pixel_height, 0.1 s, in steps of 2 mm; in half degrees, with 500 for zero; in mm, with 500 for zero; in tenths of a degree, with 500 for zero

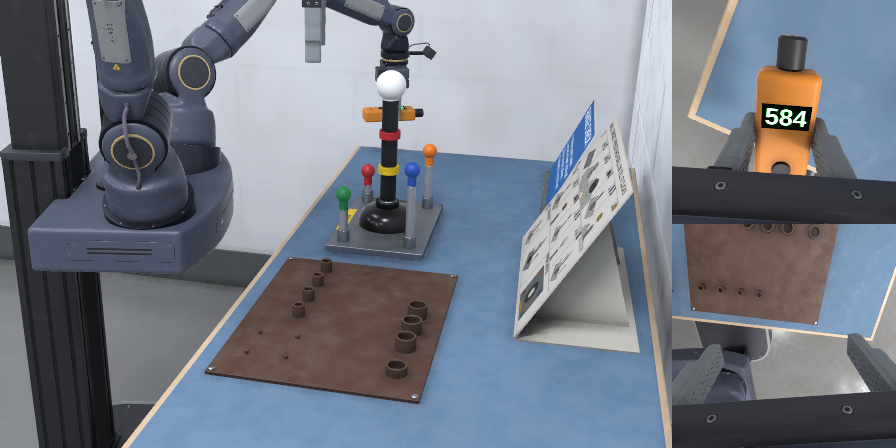R -27 253 1297, 0 100 0, -4 0 -100, 110. L 144 599 2223, 0 100 0, 16 0 -99, 46. Base. Camera 1482, 0 37 93, 100 -1 0

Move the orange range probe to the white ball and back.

R315044614500500500500 L394118434500483500489 B500500500
